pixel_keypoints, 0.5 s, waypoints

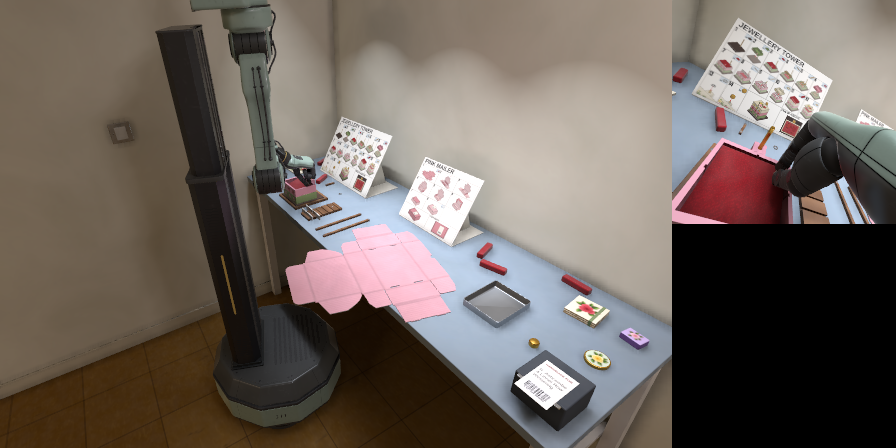R -125 -193 1781, 21 74 64, 91 -40 16, 0, tips 19 44 149, 23 61 150, 8 54 78, -14 50 70. Base. Camera 824, -5 -86 -50

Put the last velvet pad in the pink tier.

R463399497467435496473432498t500496499i499505501m500500500r500500500 B500500500
